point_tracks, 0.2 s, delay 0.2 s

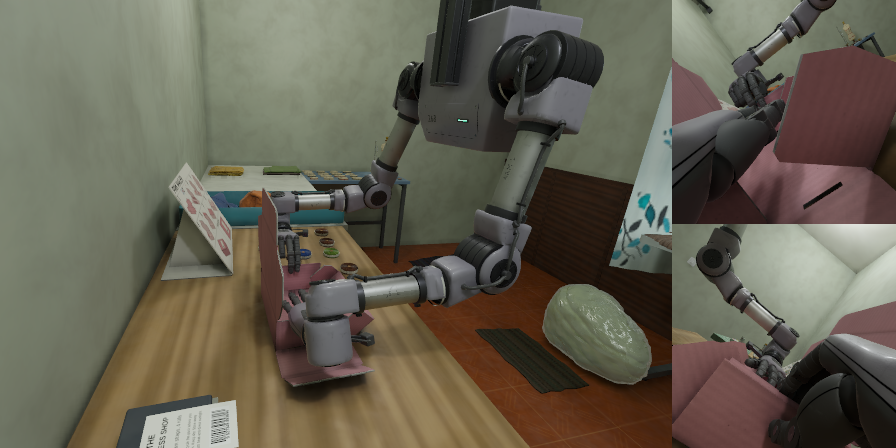R -114 121 948, 15 90 -42, 24 -44 -87, 9, tips 14 39 123, 22 65 127, 5 61 128, -12 43 56, -28 40 50. L -49 247 779, -13 69 71, 25 71 -66, 29, tips 55 -104 74, 30 -143 97, 5 -153 102, -20 -145 97, -44 -122 85. Base. Camera 1256, 6 -95 -31
0: (288.4, 227.8, 0.998)
1: (291.8, 269.9, 0.961)
2: (293.2, 266.3, 0.935)
3: (0.014, 0.039, 0.123)
4: (0.022, 0.065, 0.127)
5: (0.005, 0.061, 0.128)
6: (-0.012, 0.043, 0.056)
7: (-0.028, 0.040, 0.050)
10: (318.0, 306.3, 0.694)
11: (315.2, 345.6, 0.763)
12: (310.5, 324.9, 0.795)
13: (0.055, -0.104, 0.074)
14: (0.030, -0.143, 0.097)
15: (0.005, -0.153, 0.102)
16: (-0.020, -0.145, 0.097)
17: (-0.044, -0.122, 0.085)
base: (0.000, 0.000, 0.000)

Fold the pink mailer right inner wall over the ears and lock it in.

0: (288.6, 228.1, 1.001)
1: (292.1, 270.2, 0.963)
2: (293.7, 265.8, 0.934)
3: (0.014, 0.036, 0.123)
4: (0.022, 0.067, 0.127)
5: (0.005, 0.065, 0.127)
6: (-0.012, 0.042, 0.056)
10: (318.1, 309.1, 0.695)
11: (316.6, 347.2, 0.766)
12: (311.7, 326.5, 0.798)
14: (0.030, -0.144, 0.097)
16: (-0.020, -0.144, 0.098)
17: (-0.045, -0.122, 0.085)
